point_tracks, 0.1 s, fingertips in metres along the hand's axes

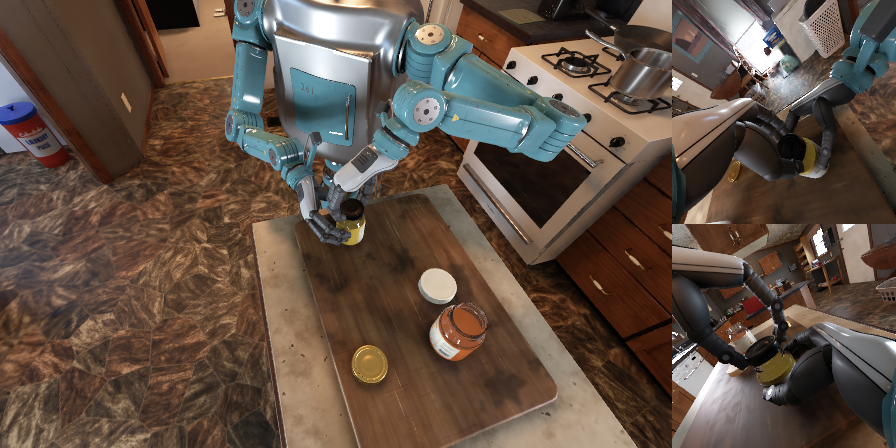R 28 -3 654, 88 46 10, -32 74 -59, 52, tips 15 13 125, 21 80 125, 4 80 125. L 30 -36 613, -2 62 78, 85 -40 34, 42, tips 15 -17 124, 21 -74 125, 4 -74 125. Camera 576, 2 -62 -79
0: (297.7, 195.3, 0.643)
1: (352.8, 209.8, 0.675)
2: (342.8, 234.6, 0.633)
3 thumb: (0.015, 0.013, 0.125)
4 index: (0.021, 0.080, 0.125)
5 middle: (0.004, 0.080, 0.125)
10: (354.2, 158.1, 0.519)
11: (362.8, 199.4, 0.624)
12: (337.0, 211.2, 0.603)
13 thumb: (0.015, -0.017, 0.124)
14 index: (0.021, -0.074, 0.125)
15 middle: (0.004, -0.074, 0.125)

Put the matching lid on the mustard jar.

0: (297.6, 195.5, 0.642)
1: (351.7, 212.4, 0.670)
2: (343.8, 232.0, 0.637)
3 thumb: (0.018, 0.052, 0.114)
4 index: (0.020, 0.055, 0.120)
5 middle: (0.004, 0.066, 0.122)
10: (354.7, 159.9, 0.521)
11: (360.7, 203.4, 0.621)
12: (339.2, 209.8, 0.609)
13 thumb: (0.017, -0.053, 0.112)
14 index: (0.020, -0.050, 0.118)
15 middle: (0.005, -0.060, 0.121)
